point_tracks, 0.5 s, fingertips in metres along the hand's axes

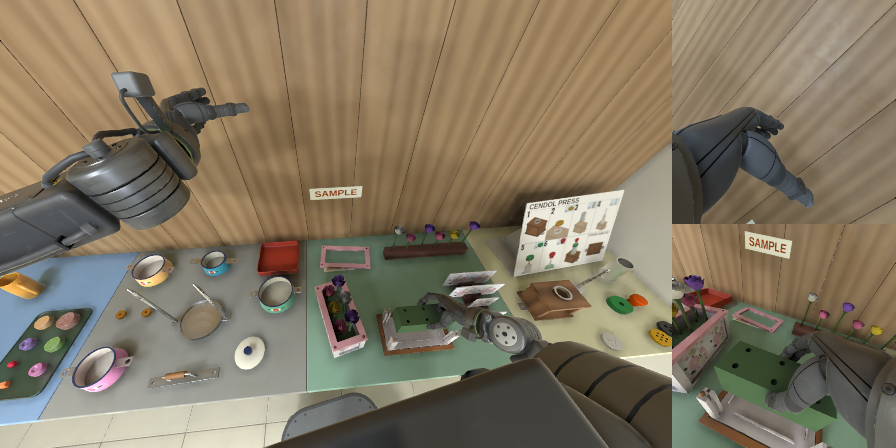R 248 250 614, -50 60 62, -8 -75 66, 46, tips 12 12 104, 20 71 105, 5 71 105, -9 34 50, -17 30 49. L -181 -192 352, 55 -60 58, 84 40 -37, 81, tips 13 10 103, 18 -89 104, 3 -90 105, -11 -90 102, -24 -88 86. Base. Camera 755, 0 -67 -74
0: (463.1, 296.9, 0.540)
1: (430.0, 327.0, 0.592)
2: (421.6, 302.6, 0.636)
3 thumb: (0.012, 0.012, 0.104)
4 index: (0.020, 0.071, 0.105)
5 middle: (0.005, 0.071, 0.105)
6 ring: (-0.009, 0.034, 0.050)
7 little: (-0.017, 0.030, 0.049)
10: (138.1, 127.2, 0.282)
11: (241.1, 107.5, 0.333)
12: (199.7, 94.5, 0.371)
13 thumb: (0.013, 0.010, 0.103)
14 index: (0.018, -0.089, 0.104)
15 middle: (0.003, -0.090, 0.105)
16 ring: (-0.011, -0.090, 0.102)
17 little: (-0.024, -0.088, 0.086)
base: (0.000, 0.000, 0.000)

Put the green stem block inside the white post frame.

0: (454.6, 306.2, 0.577)
1: (423.5, 331.2, 0.635)
2: (417.5, 313.1, 0.668)
3 thumb: (0.015, 0.035, 0.099)
4 index: (0.020, 0.061, 0.104)
5 middle: (0.005, 0.060, 0.103)
6 ring: (-0.009, 0.034, 0.049)
7 little: (-0.016, 0.030, 0.049)
10: (138.8, 127.3, 0.282)
11: (241.6, 107.5, 0.334)
12: (200.2, 94.4, 0.371)
